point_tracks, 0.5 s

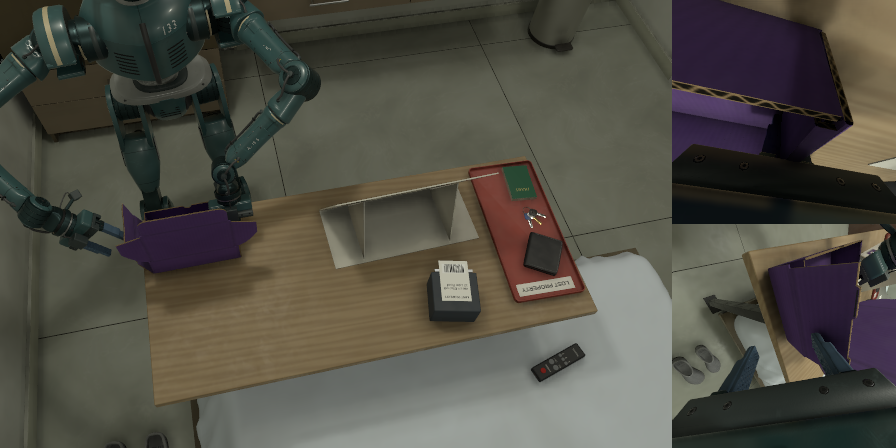R -573 52 1561, 68 38 63, 72 -49 -49, 74. L -273 40 1656, 8 86 51, 97 -18 16, 9. Base. Camera 2283, 4 -50 -86
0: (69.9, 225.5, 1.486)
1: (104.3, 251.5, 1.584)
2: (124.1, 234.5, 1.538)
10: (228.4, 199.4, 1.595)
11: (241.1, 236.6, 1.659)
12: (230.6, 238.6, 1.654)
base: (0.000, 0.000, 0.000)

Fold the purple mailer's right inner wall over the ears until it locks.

0: (94.2, 216.0, 1.476)
1: (121.4, 246.5, 1.574)
2: (146.7, 229.7, 1.535)
10: (228.3, 199.8, 1.598)
11: (239.6, 237.5, 1.659)
12: (232.4, 238.9, 1.656)
